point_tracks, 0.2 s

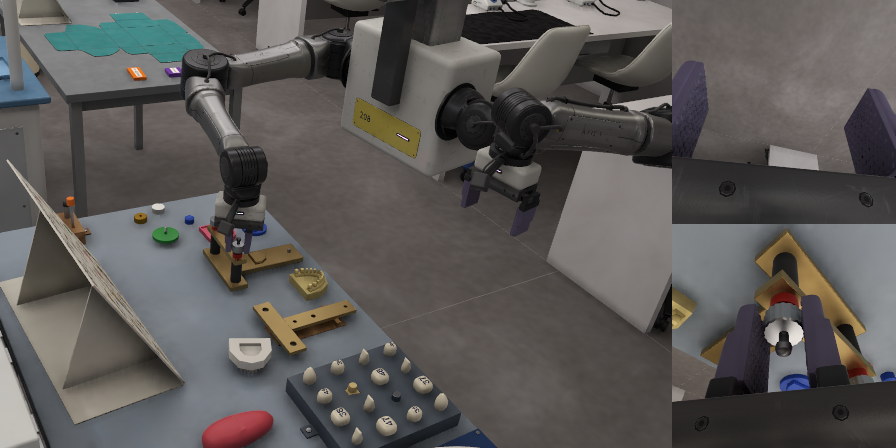R -196 38 1509, -12 85 52, -99 -10 -7, 25. L 265 -20 1258, -13 85 52, -67 -46 58, 94. Base. Camera 948, 13 -85 -52
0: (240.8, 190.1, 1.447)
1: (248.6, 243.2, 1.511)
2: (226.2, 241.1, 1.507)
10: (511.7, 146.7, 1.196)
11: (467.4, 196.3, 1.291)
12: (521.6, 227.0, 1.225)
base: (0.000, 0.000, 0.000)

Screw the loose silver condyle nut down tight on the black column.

0: (240.9, 190.1, 1.447)
1: (241.8, 243.8, 1.506)
2: (233.2, 240.6, 1.512)
10: (511.7, 146.7, 1.195)
11: (467.5, 196.2, 1.291)
12: (521.7, 227.0, 1.225)
